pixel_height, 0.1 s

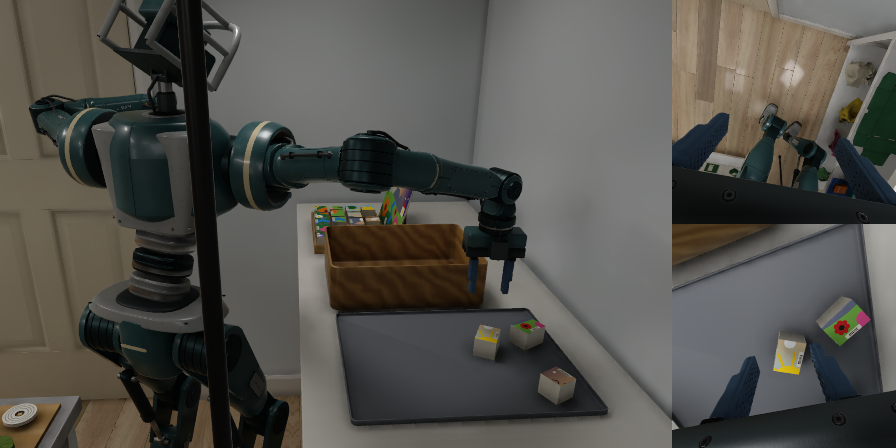R 309 502 984, 0 100 0, 100 0 -2, 54. L -475 439 1568, 0 100 -1, 100 0 9, 110. Base. Camera 630, 0 35 94, 100 -1 0

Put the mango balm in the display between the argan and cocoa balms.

R506304113499532499500 L172172191 B500500500
